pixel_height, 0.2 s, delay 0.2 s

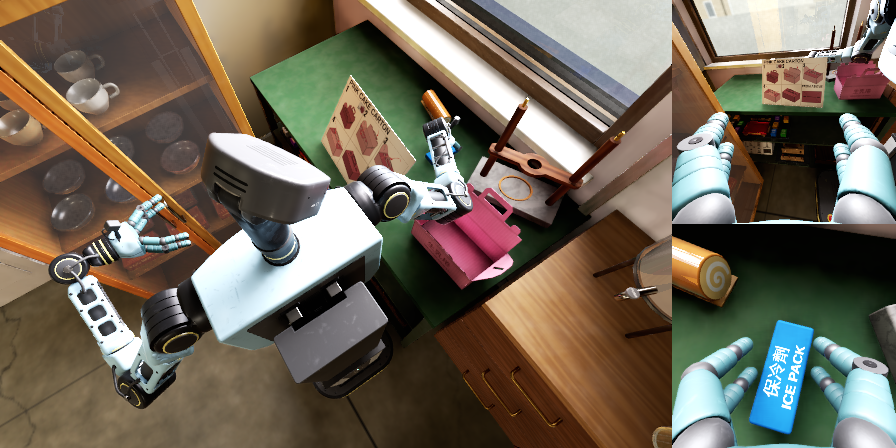R 337 1028 793, 38 86 35, 68 0 -73, 62, tips 19 -40 131, 19 39 131, -19 39 131, -19 -39 131. L -474 701 353, 70 32 63, 64 11 -76, 112, tips 19 66 131, 19 -66 131, -19 -66 131, -19 66 131. Base. Camera 1065, -7 90 43, 100 8 0

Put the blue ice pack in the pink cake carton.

R444147029500500500463t500521500i500481500m500495500r500505500 L170220364500500500500 B500500500
